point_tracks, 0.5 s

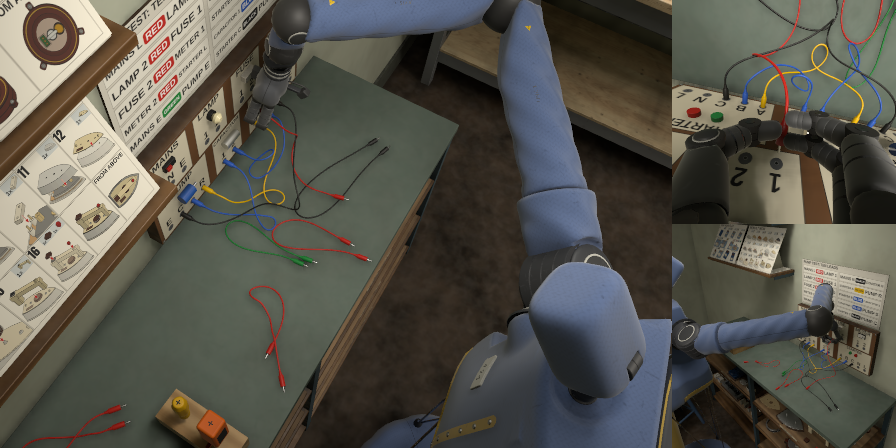R -177 -267 1560, -27 37 89, -34 83 -45, 2, tips 0 -14 159, 15 10 160, -15 10 161. Base. Camera 1489, 7 -48 -87
0: (270.5, 84.2, 1.453)
1: (263.3, 108.7, 1.565)
2: (259.7, 115.4, 1.555)
3: (0.000, -0.014, 0.159)
4: (0.015, 0.010, 0.160)
5: (-0.015, 0.010, 0.161)
base: (0.000, 0.000, 0.000)

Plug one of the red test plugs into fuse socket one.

0: (269.6, 83.5, 1.452)
1: (262.0, 108.1, 1.564)
2: (258.8, 114.4, 1.555)
3: (0.000, -0.002, 0.152)
4: (0.015, 0.002, 0.155)
5: (-0.015, 0.000, 0.155)
